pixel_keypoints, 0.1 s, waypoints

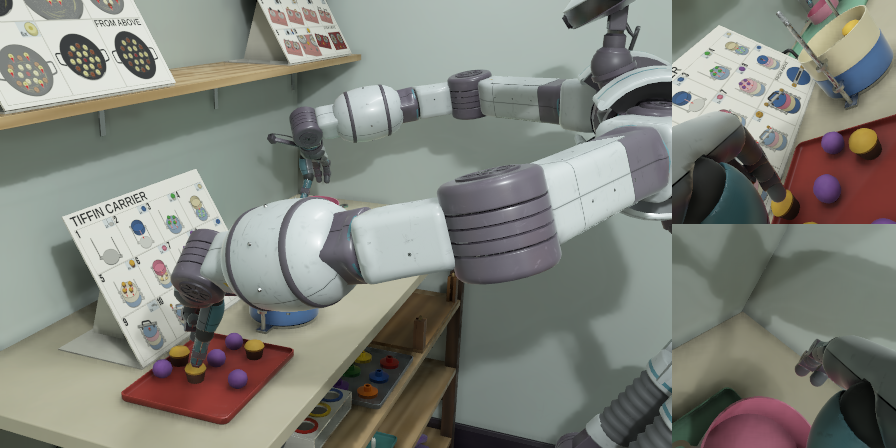R -66 -94 2144, 2 93 36, 26 -35 90, 119, tips 22 -37 138, 30 151 138, 6 152 139. L -236 203 1245, -21 88 42, 21 47 -86, 28, tips 21 -25 153, 22 -92 155, 9 -54 93. Base. Camera 635, 1 -96 -29

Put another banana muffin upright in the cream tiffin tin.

R475391500469462500483440500t500500500i500500500 L369595500360698498358669502t500500500i500500500m500500500 B500500500
